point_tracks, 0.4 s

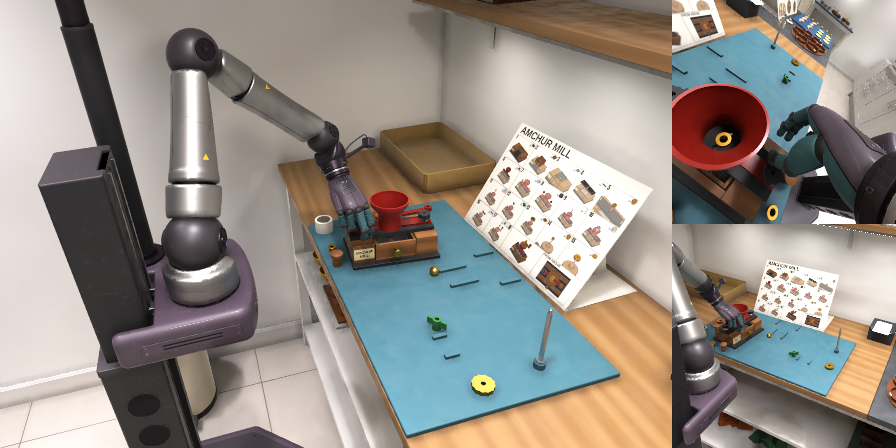R 62 14 1220, 19 82 55, 36 46 -81, 26, tips 23 29 123, 24 70 126, 6 70 125, -10 41 66, -21 40 59. Base. Camera 748, -5 -86 -51
0: (352.6, 185.5, 1.155)
1: (357.2, 224.2, 1.239)
2: (365.0, 233.3, 1.201)
3: (0.023, 0.029, 0.123)
4: (0.024, 0.070, 0.126)
5: (0.006, 0.070, 0.125)
6: (-0.010, 0.041, 0.066)
7: (-0.021, 0.040, 0.059)
base: (0.000, 0.000, 0.000)

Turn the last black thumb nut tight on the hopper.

0: (342.8, 183.0, 1.172)
1: (347.6, 221.0, 1.258)
2: (355.7, 230.6, 1.217)
3: (0.010, 0.024, 0.124)
7: (-0.022, 0.040, 0.058)
